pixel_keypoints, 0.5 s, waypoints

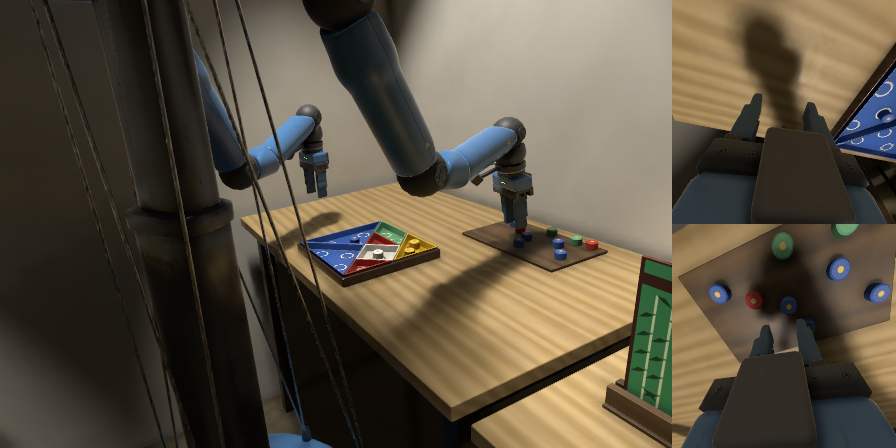R 449 -9 1192, 21 91 36, 27 30 -92, 35. L -59 -101 1461, 9 94 33, 52 24 -82, 60. Base. Camera 485, -9 -94 -33

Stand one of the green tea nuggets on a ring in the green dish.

R708425511707485510720496509 B500500500
